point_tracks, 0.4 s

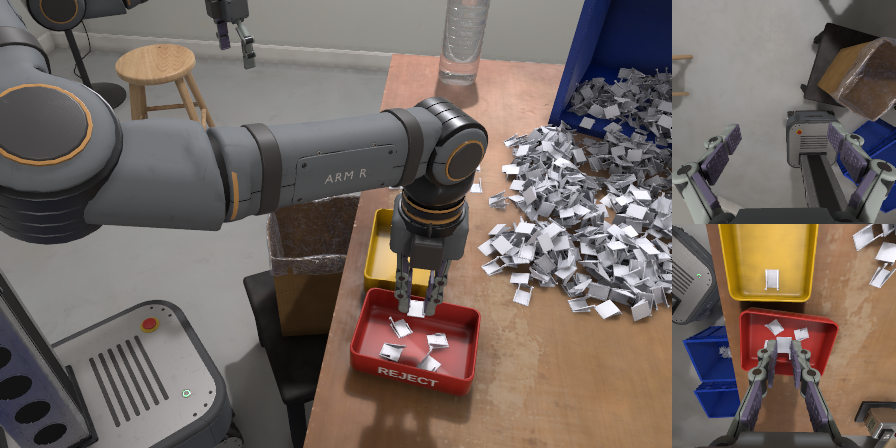R 100 90 648, 1 73 68, 98 11 -14, 18. L -219 -368 1176, 1 73 68, 57 55 -61, 106. Camera 1339, -1 -73 -68
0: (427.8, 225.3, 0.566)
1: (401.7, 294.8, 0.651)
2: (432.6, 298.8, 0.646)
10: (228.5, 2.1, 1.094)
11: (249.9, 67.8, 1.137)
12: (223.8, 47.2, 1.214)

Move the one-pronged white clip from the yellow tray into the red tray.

0: (426.0, 261.1, 0.576)
1: (401.2, 325.1, 0.660)
2: (430.1, 329.1, 0.656)
10: (228.5, 2.2, 1.094)
11: (250.0, 67.9, 1.137)
12: (223.9, 47.3, 1.214)
